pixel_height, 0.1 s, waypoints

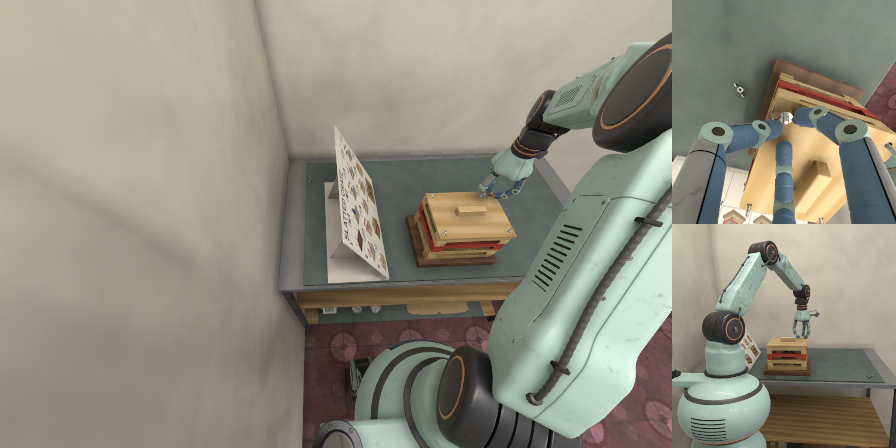R 457 544 465, 1 100 1, -14 1 -99, 21, tips 0 -10 141, 21 8 148, -20 11 146. Base. Camera 737, 0 84 54, 100 0 0

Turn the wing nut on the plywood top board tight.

R491191193500470501489t500504500i479502493m500500500 B500500500
